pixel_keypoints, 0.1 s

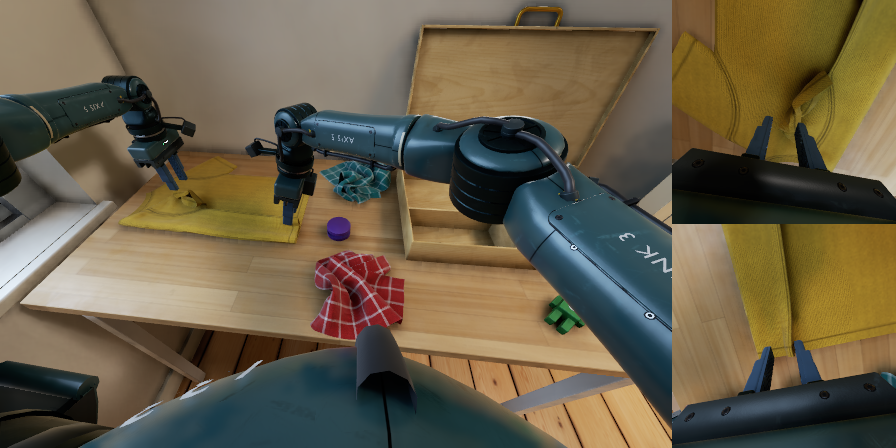R -103 -23 563, -19 67 72, 11 -71 70, 30. L -407 -112 641, 1 69 72, -11 72 -69, 32. Base. Head 8 46. Camera 1174, 0 -70 -72

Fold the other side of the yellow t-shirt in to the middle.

R460402471452483476457460477 L314353481 E501500
